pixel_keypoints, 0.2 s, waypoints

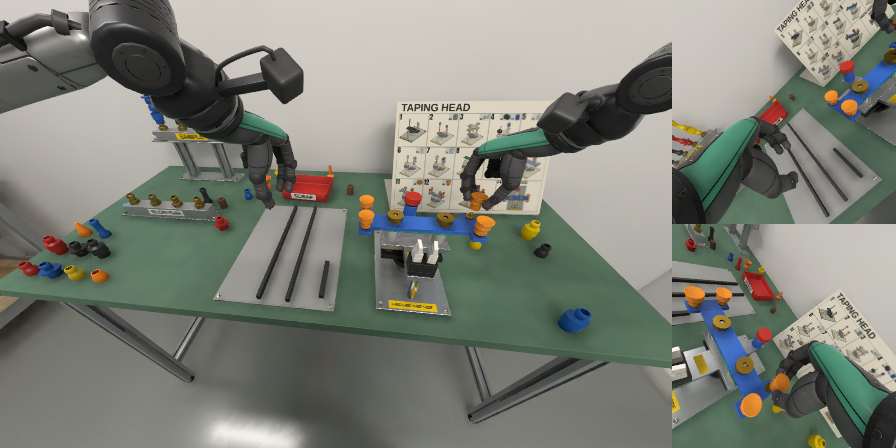R 260 -47 405, 2 77 64, -39 -59 71, 18, tips 15 30 124, 23 64 125, 6 62 125, -10 43 56, -22 41 51. L -95 -51 360, 1 76 65, -29 62 -73, 35, tips 15 -22 124, 23 -71 126, 6 -72 126, -10 -40 66, -21 -39 60. Base. Head 7 31. Camera 410, -2 -76 -65

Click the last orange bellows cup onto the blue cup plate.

R672363511646468523635458496t500510497i499494498m500496498r500500500l500500500 L423330499431466494449437504t500500500m500500500r500500499l500500500 B500500500
